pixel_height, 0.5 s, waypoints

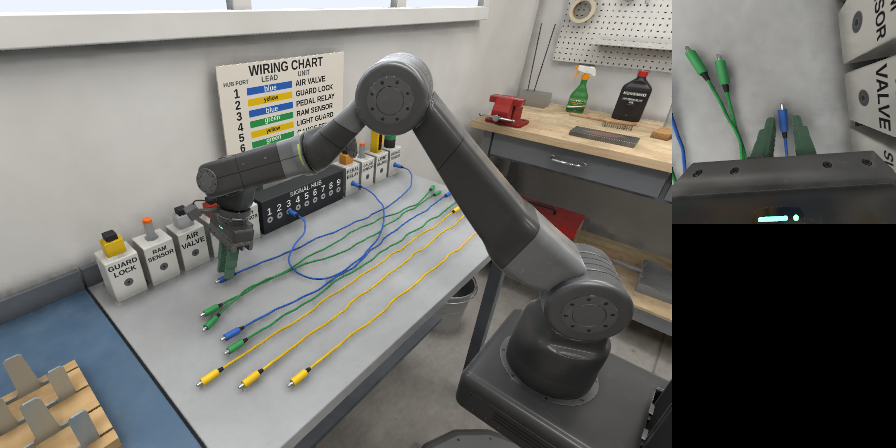R -237 529 687, -20 97 -17, -66 0 75, 21. Base. Camera 556, 1 51 86, 100 -1 0

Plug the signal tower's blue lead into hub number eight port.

R226273014500500500500 B500500500
